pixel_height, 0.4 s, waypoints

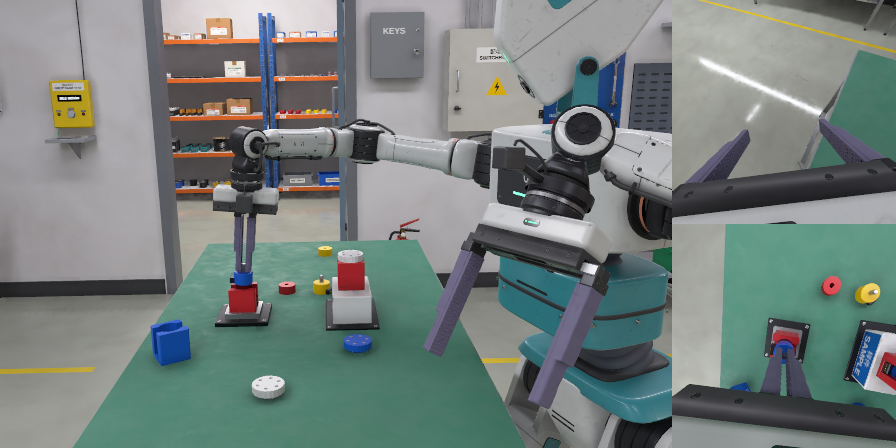R -202 404 1277, -9 100 0, 100 9 2, 8. L 147 298 589, -44 84 -32, -59 0 81, 128. Base. Camera 521, 0 24 97, 100 2 0

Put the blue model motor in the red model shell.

R243267111500501500492 B500500500
